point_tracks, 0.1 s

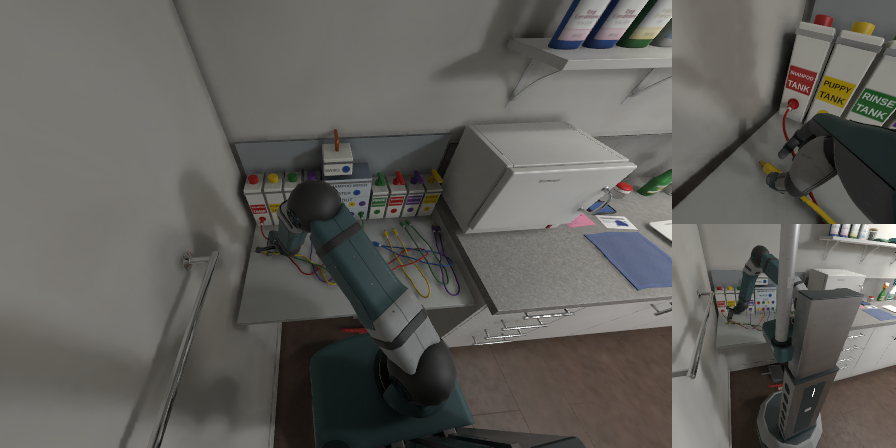R -281 106 931, -47 61 64, -16 -77 62, 13, tips 15 27 124, 15 67 125, 7 44 74. Base. Head -10 49. Camera 1661, 0 -65 -76
0: (276.1, 231.5, 0.855)
1: (267.3, 251.9, 0.921)
2: (267.5, 245.2, 0.941)
3: (0.015, 0.027, 0.124)
4: (0.015, 0.067, 0.125)
5: (0.007, 0.044, 0.074)
base: (0.000, 0.000, 0.000)
head: (-0.169, 0.861)

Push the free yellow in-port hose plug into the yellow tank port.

0: (276.4, 234.5, 0.864)
1: (267.6, 254.4, 0.930)
2: (267.8, 247.7, 0.951)
3: (0.014, 0.027, 0.124)
4: (0.015, 0.066, 0.125)
5: (0.007, 0.044, 0.073)
base: (0.000, 0.000, 0.001)
head: (-0.171, 0.861)
